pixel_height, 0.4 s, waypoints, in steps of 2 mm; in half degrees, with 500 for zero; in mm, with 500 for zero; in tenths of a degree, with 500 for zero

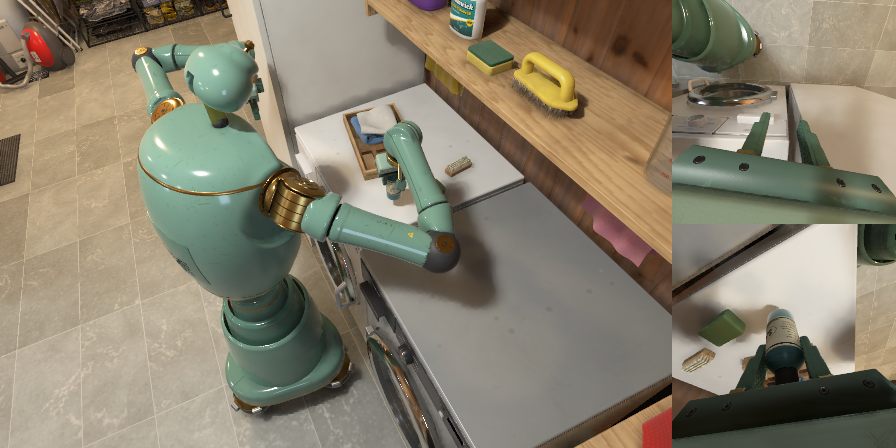R 74 873 880, -8 94 33, -98 -1 -20, 44. L -361 855 1229, -1 100 0, -22 0 98, 39. Base. Camera 1831, -8 77 64, 99 10 0

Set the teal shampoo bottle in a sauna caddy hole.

R383137483500514500490 L255111487500500500500 B500500500
